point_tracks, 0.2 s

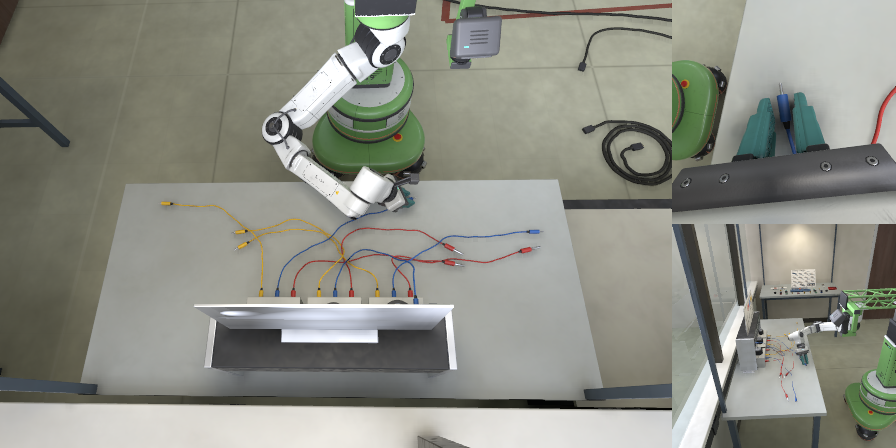R 214 -75 1287, 57 13 81, 34 86 -38, 23. Base. Camera 1181, -4 -39 -92
0: (387.1, 190.5, 1.189)
1: (403.1, 192.2, 1.295)
2: (408.9, 204.2, 1.278)
base: (0.000, 0.000, 0.000)

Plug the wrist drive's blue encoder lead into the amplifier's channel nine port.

0: (387.1, 190.6, 1.190)
1: (404.6, 195.5, 1.291)
2: (407.3, 201.0, 1.283)
